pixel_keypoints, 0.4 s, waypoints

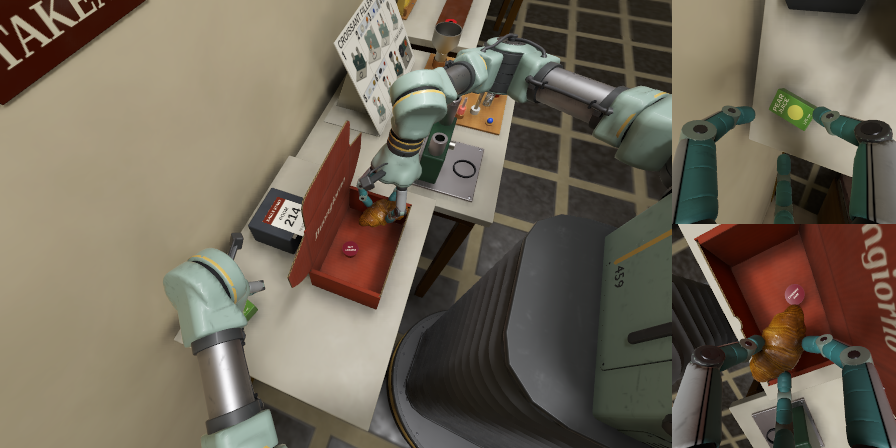R 102 -41 676, -11 64 76, -27 -76 59, 49, tips 0 -33 147, 28 16 147, -28 17 147. L -211 141 609, -22 27 94, 93 -22 29, 74, tips 0 45 146, 39 -22 146, -39 -23 146. Base. Camera 1503, -2 -50 -86

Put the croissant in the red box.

R534473475530545488519515472t500503499i500499500m502498499 L382590562409590549364612547i500500500m499500500 B500500500
